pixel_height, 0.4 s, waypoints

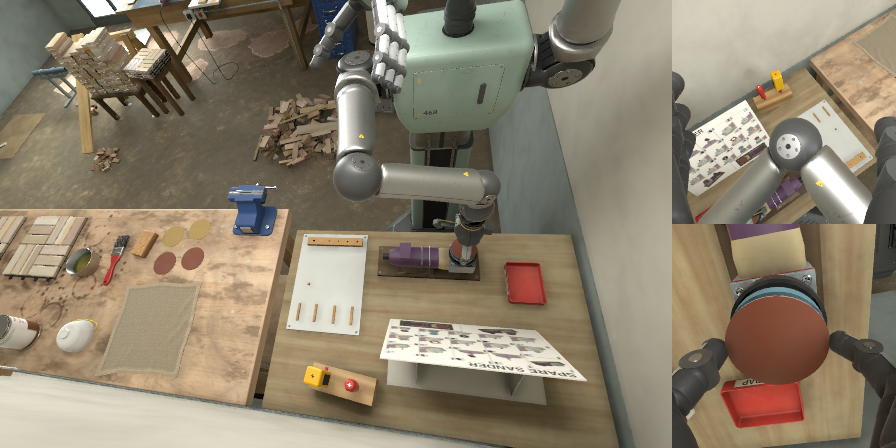R 192 958 428, 0 100 1, 21 -1 98, 71, tips 0 -50 145, 23 98 133, 0 39 146, -23 100 132. L -44 313 444, -47 61 -64, -73 15 67, 126, tips 0 76 145, 23 -74 147, 0 -74 147, -23 -74 147. Base. Camera 1087, -18 85 49, 98 21 0

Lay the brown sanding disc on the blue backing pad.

R463246124500500500485t500502500i500503497m500497500 L350067775 B500500500
